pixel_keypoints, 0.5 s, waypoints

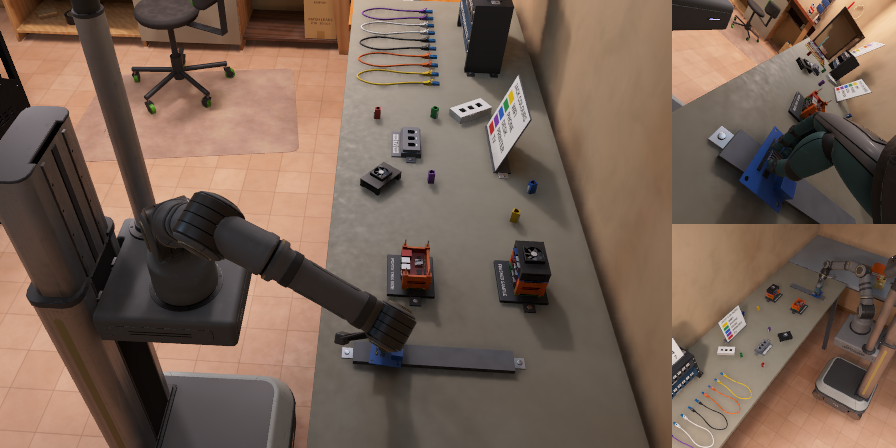R 89 216 1149, 0 72 70, 18 -68 71, 12, tips 13 26 105, 18 50 106, 3 51 105. Base. Camera 1000, 1 -71 -70

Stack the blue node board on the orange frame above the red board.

R557568478549639485556630474t501509498i499494498m500498499 B500500500
